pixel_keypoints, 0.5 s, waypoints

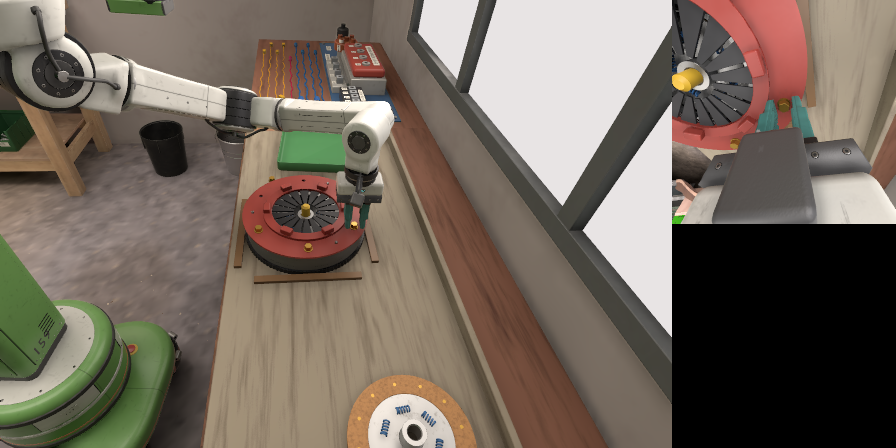R 43 -7 869, -6 73 68, 100 0 8, 23. Base. Camera 696, 6 -73 -68

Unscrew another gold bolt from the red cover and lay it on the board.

R523431500513486518523503483 B500500500
